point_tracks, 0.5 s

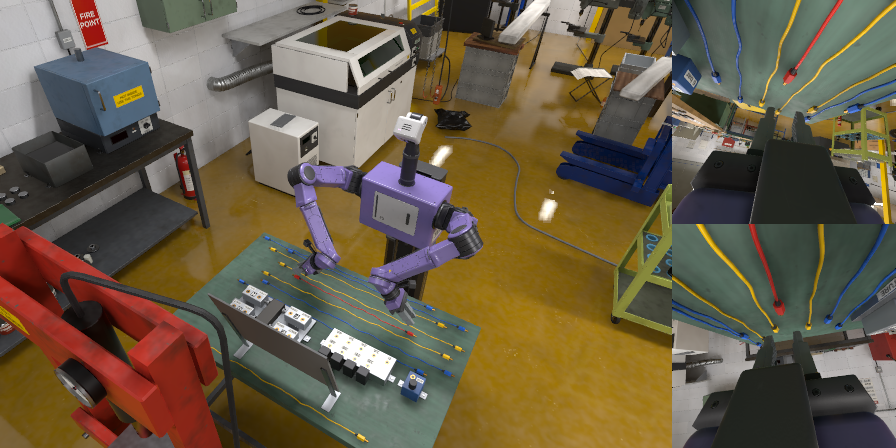R -159 188 1836, -63 26 73, -53 54 -66, 26. L 281 356 1619, 58 77 28, 33 -53 78, 27. Base. Camera 2244, 2 -77 -64
0: (314.5, 261.5, 1.748)
1: (300.8, 263.8, 1.851)
2: (294.4, 270.4, 1.820)
10: (392.4, 294.7, 1.585)
11: (410.8, 313.3, 1.637)
12: (408.4, 322.1, 1.601)
base: (0.000, 0.000, 0.000)

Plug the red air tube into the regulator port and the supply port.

0: (314.4, 265.2, 1.762)
1: (300.8, 267.3, 1.864)
2: (294.5, 274.0, 1.834)
10: (390.5, 300.7, 1.628)
11: (411.4, 320.3, 1.660)
12: (406.2, 328.8, 1.630)
base: (0.000, 0.000, -0.001)
